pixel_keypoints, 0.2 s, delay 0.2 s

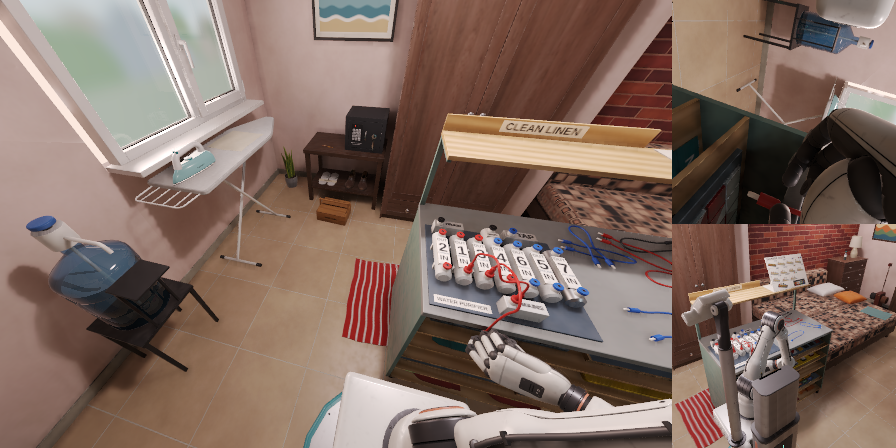R 452 338 670, 14 -30 94, -99 -3 14, 11, tips 24 44 155, 25 89 157, 9 62 105, -14 57 94, -30 56 85. Base. Head 14 43. Camera 1541, 0 -73 -69

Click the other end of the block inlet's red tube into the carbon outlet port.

R673717519652662518641662515t500500500i500500500m500500500l500500500 B500500500
